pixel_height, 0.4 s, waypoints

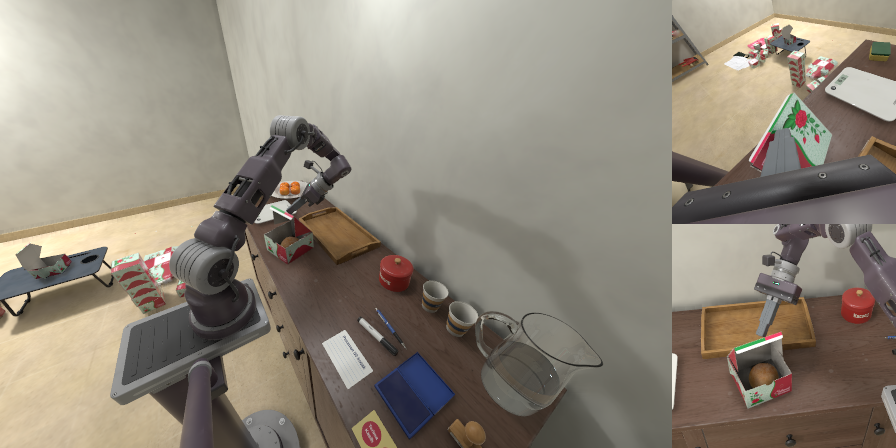R -171 415 736, -74 67 7, 10 0 100, 0. Camera 607, 0 54 84, 100 0 0

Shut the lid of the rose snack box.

R285228122500500500501
